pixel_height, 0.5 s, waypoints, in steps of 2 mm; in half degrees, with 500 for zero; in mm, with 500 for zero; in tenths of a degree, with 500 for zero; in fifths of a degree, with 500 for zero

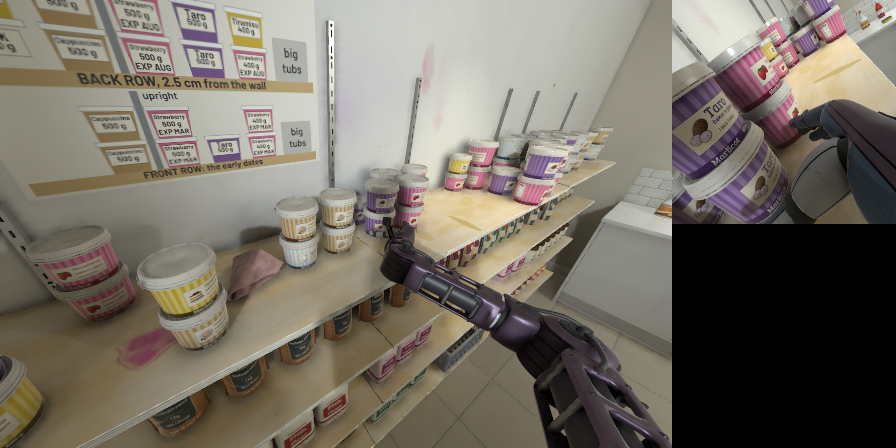R 148 310 557, -37 24 90, 92 0 39, 81, tips 13 -19 98, 17 97 101, 4 98 100, -11 99 97, -23 94 81. Base. Head -11 28. Camera 1682, 0 47 88, 100 0 0

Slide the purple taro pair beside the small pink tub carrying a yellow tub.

R379219683500499500500t500505503i500488505m500494503r500496503l500491506 B500500500 E501500
